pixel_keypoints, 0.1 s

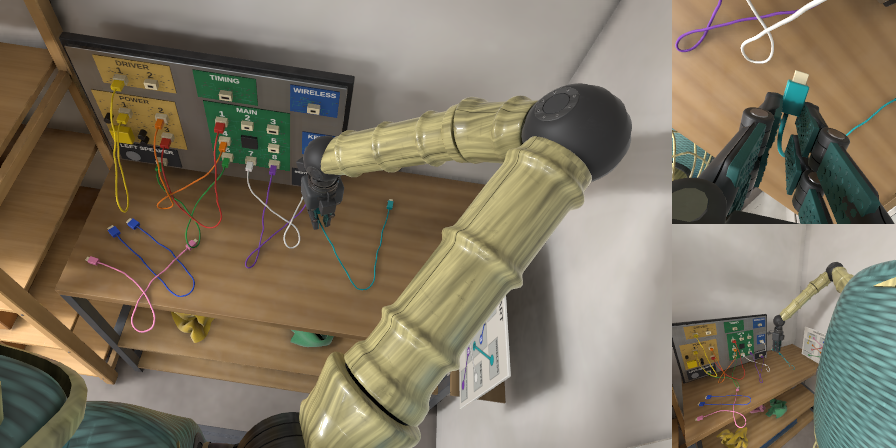R -39 -19 1167, -8 46 88, 95 -24 21, 15. Camera 1954, 8 -52 -85

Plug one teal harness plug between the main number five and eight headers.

R462428496457470499465468495
